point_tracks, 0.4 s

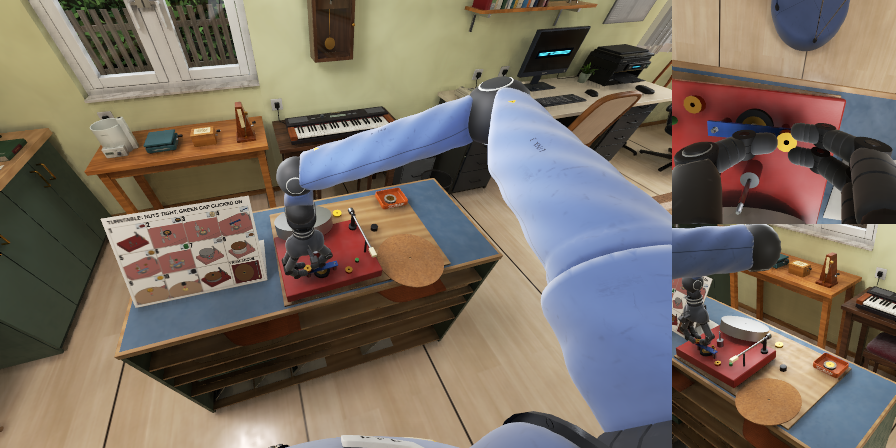R -88 146 872, 1 69 72, -94 26 -24, 13, tips 0 -19 158, 15 17 159, -15 16 159. Base. Head -7 46. Camera 1680, 0 -69 -72
0: (304.4, 244.6, 0.785)
1: (312.6, 266.7, 0.876)
2: (302.8, 269.7, 0.868)
3: (0.000, -0.019, 0.158)
4: (0.015, 0.017, 0.159)
5: (-0.015, 0.016, 0.159)
base: (0.000, 0.000, 0.000)
head: (-0.118, 0.799)

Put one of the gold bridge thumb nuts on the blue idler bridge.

0: (304.2, 245.2, 0.784)
1: (310.3, 269.7, 0.868)
2: (304.8, 267.6, 0.874)
3: (0.000, -0.015, 0.156)
4: (0.015, 0.012, 0.157)
5: (-0.015, 0.012, 0.158)
